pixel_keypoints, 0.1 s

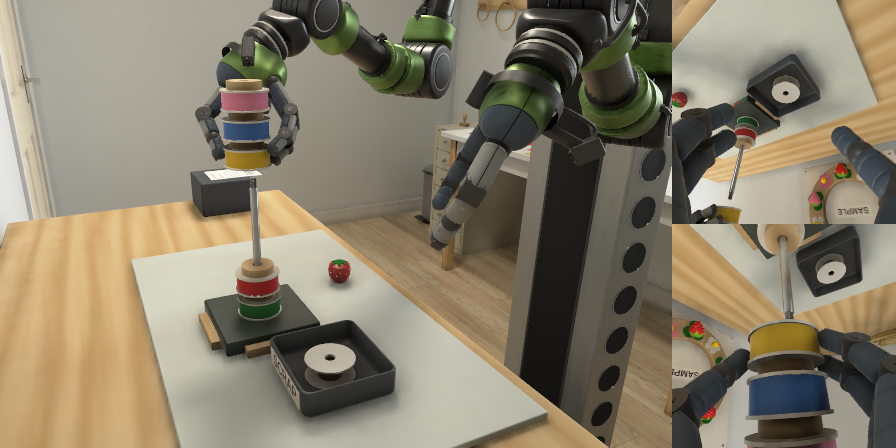R -109 -93 664, 0 92 -39, 100 0 1, 50, tips 0 -34 145, 12 34 147, -12 34 147. L 109 -8 525, -42 80 42, -28 33 -90, 76, tips 0 47 145, 12 -46 147, -12 -46 147. Base. Camera 388, 0 -94 -34

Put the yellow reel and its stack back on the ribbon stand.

R419266489392387488438386490t500512498i500488498m500488498 L679322501605513497615464504t500500500i500500500m500500500 B500500500
